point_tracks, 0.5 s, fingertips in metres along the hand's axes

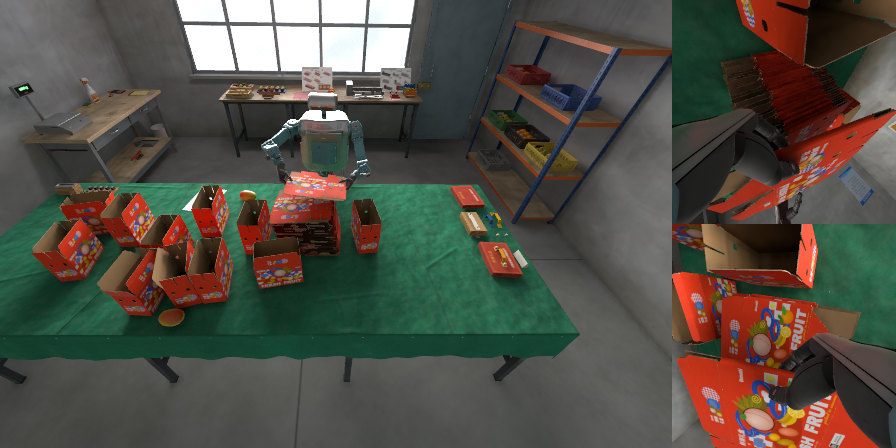R -280 -260 1703, 74 56 -37, -25 74 62, 10, tips 15 33 124, 21 58 126, 5 58 126. L 24 -254 1766, -74 7 -67, 32 -83 -45, 6, tips 15 -33 124, 22 -53 125, 4 -55 124. Base. Camera 1322, 1 -74 -67
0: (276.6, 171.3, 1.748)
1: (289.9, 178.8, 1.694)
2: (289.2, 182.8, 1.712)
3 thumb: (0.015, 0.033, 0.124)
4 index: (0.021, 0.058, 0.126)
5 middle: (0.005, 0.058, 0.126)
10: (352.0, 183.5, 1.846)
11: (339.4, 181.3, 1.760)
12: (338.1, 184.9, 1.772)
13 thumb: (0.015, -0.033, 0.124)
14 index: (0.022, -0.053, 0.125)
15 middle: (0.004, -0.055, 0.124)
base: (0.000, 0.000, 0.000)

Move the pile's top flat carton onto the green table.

0: (276.6, 171.3, 1.748)
1: (289.8, 179.4, 1.697)
2: (289.3, 182.1, 1.709)
3 thumb: (0.017, 0.050, 0.119)
4 index: (0.020, 0.045, 0.122)
5 middle: (0.005, 0.051, 0.123)
10: (351.9, 183.6, 1.846)
11: (339.3, 181.7, 1.761)
12: (338.2, 184.5, 1.770)
13 thumb: (0.020, -0.056, 0.115)
14 index: (0.020, -0.041, 0.120)
15 middle: (0.004, -0.050, 0.122)
